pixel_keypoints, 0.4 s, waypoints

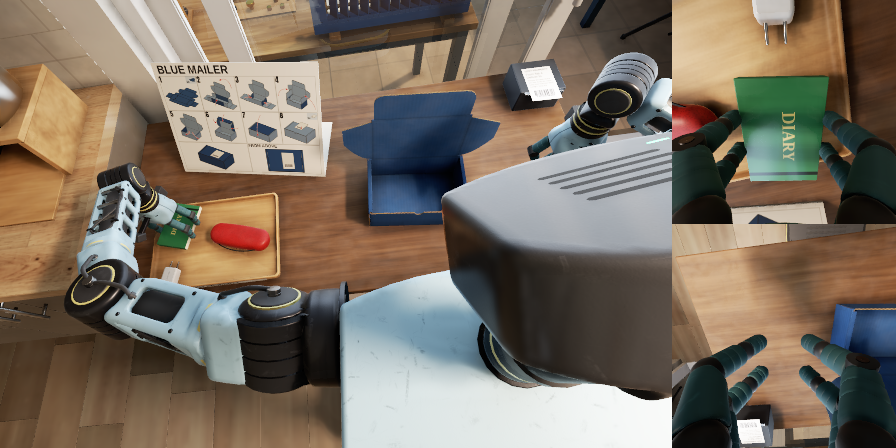R 434 -111 712, 10 40 91, -100 3 10, 32, tips 19 -24 131, 19 24 131, -19 24 131, -19 -25 131. L -413 4 921, 9 40 91, -97 -15 16, 74, tips 19 43 131, 19 -47 131, -19 -46 131, -19 44 131. Base. Camera 859, -10 -40 -91

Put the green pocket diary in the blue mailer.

R745360499725416500702417499t500500500i500500500m500500500r500500500 L368434428374470435405474438t500486499i500522499m500523499r500480499 B500500500
